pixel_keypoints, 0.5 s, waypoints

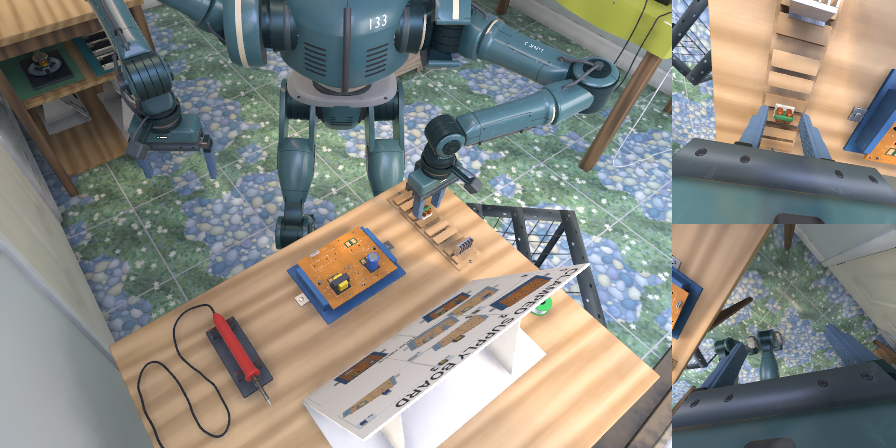R -292 -100 893, -2 60 80, -100 -1 -1, 110. L 201 -38 1049, -1 61 80, -82 46 -36, 44. Base. Camera 852, 1 -60 -80

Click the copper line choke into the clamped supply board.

R328346500 L597421508583481512594472502 B500500500
